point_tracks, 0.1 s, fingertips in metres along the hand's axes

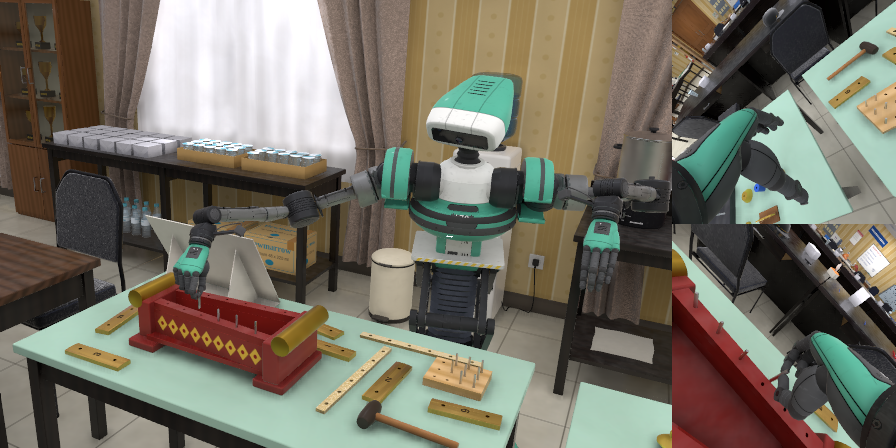R -361 194 1608, -4 97 24, -21 23 -95, 0, tips 18 37 106, 19 53 108, 6 45 64, -10 42 57, -22 41 53. L 601 125 1477, -3 95 31, 43 -26 86, 96, tips 15 12 123, 21 -106 124, 4 -106 125, -13 -107 122, -28 -104 102. Base. Camera 867, 4 -95 -30
0: (195.4, 253.3, 1.579)
1: (197.7, 296.1, 1.618)
2: (194.5, 298.8, 1.599)
3 thumb: (0.018, 0.037, 0.106)
4 index: (0.019, 0.053, 0.108)
5 middle: (0.006, 0.045, 0.064)
6 ring: (-0.010, 0.042, 0.057)
7 little: (-0.022, 0.041, 0.053)
10: (594.9, 227.5, 1.440)
11: (588.8, 267.3, 1.527)
12: (584.8, 283.6, 1.427)
13 thumb: (0.015, 0.012, 0.123)
14 index: (0.021, -0.106, 0.124)
15 middle: (0.004, -0.106, 0.125)
16 ring: (-0.013, -0.107, 0.122)
17 little: (-0.028, -0.104, 0.102)
base: (0.000, 0.000, 0.000)

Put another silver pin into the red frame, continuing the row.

0: (196.5, 254.7, 1.582)
1: (198.8, 297.4, 1.621)
2: (195.6, 300.1, 1.602)
3 thumb: (0.018, 0.040, 0.105)
4 index: (0.020, 0.050, 0.106)
6 ring: (-0.010, 0.043, 0.057)
7 little: (-0.021, 0.041, 0.053)
